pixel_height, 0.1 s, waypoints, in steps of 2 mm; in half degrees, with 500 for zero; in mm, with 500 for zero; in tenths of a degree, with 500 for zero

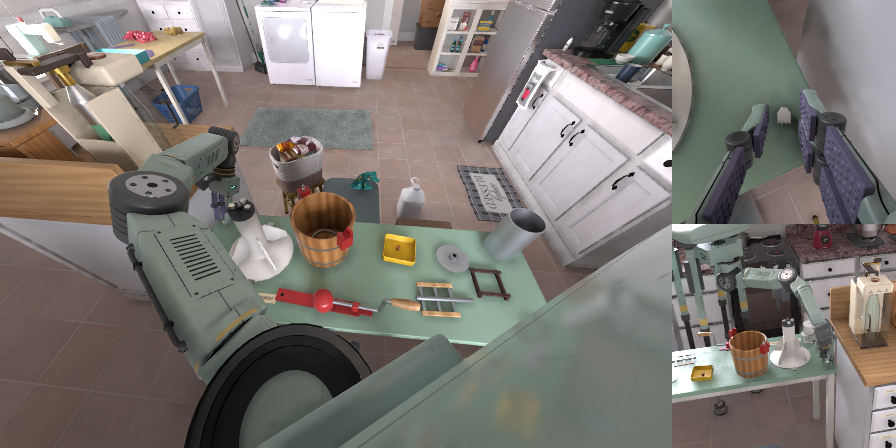R -377 570 490, -23 89 -39, -86 0 51, 26. Base. Camera 1220, 0 78 62, 100 0 0

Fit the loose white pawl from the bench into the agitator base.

R222216323500500500480 B500500500
